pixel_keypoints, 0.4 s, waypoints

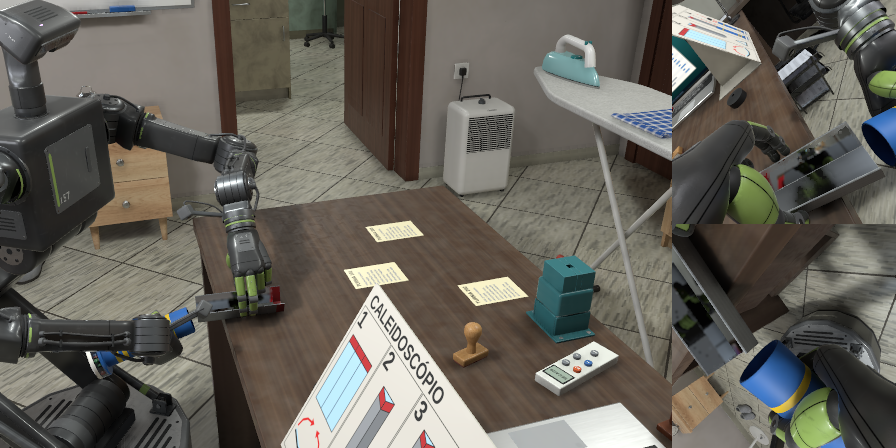R -352 194 1442, -41 -38 83, 28 82 51, 14, tips 16 32 122, 21 62 124, 4 61 122, -12 59 119, -28 72 109. L -182 152 1435, 2 91 42, -31 -39 87, 64, tips 15 -7 124, 24 -86 125, 6 -86 125, -10 -41 66, -21 -39 60. Base. Camera 796, 0 -90 -44

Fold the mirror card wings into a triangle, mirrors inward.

R337690499321638502325650497t504518494i500489497r500498499l501498500 L404535492403597495412630500t500500500i500500500m500500500r500500499l500500500 B500500500
